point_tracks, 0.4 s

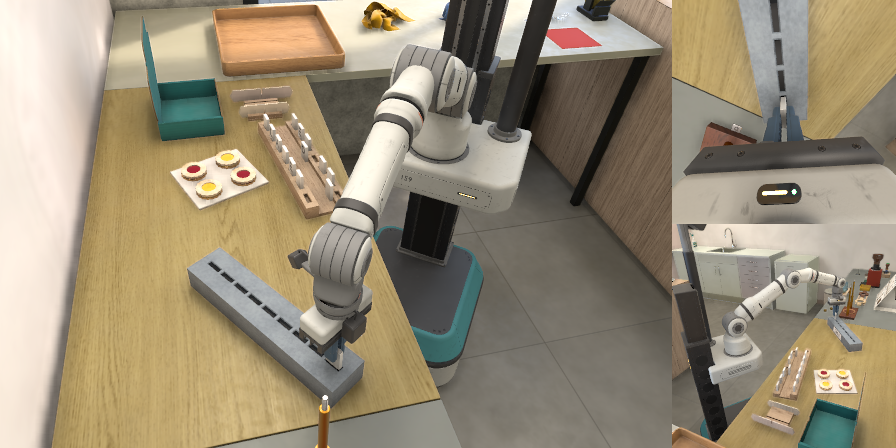R -3 201 845, -4 73 69, 67 -49 55, 7. Base. Camera 1612, 4 -73 -68
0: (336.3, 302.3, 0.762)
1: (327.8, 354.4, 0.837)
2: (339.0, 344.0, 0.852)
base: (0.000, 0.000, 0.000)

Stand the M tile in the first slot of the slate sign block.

0: (335.7, 308.6, 0.772)
1: (328.6, 358.3, 0.849)
2: (337.1, 350.4, 0.860)
